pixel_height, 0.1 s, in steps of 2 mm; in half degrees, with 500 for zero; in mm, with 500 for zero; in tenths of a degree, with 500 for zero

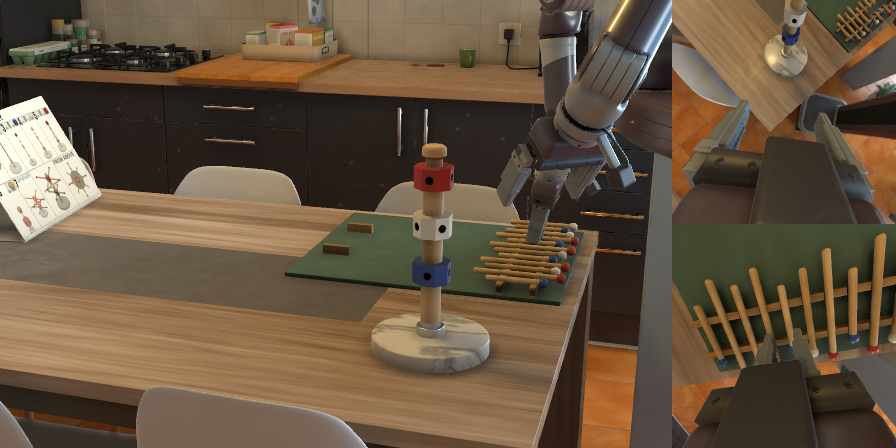R 403 620 1992, -18 98 7, 35 0 94, 26. L 270 346 1312, -22 79 58, 94 0 35, 94. Base. Camera 1445, 0 29 96, 100 1 0

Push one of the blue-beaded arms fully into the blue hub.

R535234411500496502500 L539189550
